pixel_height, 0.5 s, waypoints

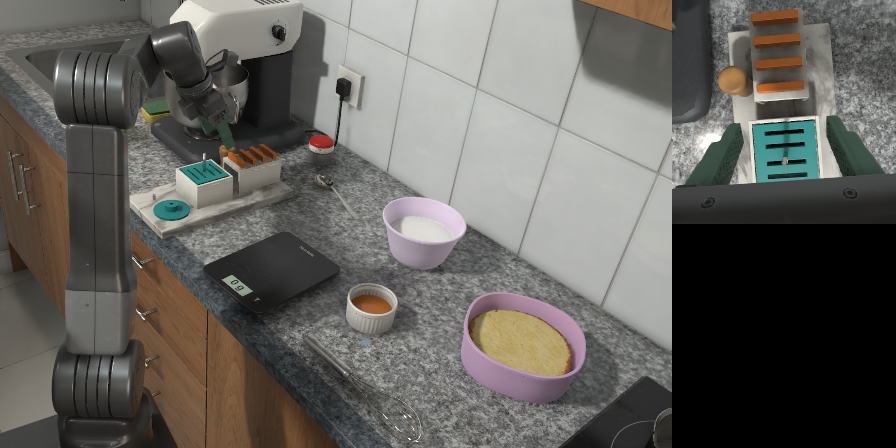R -174 649 1291, 31 91 27, 65 0 -76, 71. Base. Camera 808, 6 55 84, 99 -11 0

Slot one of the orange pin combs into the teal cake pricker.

R248139128501500500491 B500500500
